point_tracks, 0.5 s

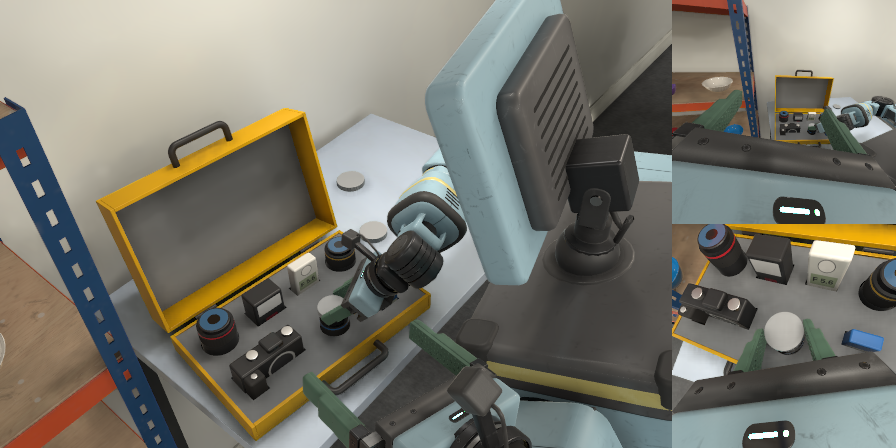R -1 146 1175, -60 43 68, 33 -64 70, 52. L 31 122 583, -59 -41 70, 81 -30 50, 110. Base. Camera 961, -8 -76 -65
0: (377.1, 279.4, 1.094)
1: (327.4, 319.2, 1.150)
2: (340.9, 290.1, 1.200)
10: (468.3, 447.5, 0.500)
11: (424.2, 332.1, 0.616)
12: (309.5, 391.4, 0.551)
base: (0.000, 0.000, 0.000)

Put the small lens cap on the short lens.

0: (378.1, 283.2, 1.099)
1: (329.6, 320.7, 1.158)
2: (341.1, 295.5, 1.202)
10: (468.4, 447.6, 0.499)
11: (424.3, 332.2, 0.616)
12: (309.6, 391.4, 0.551)
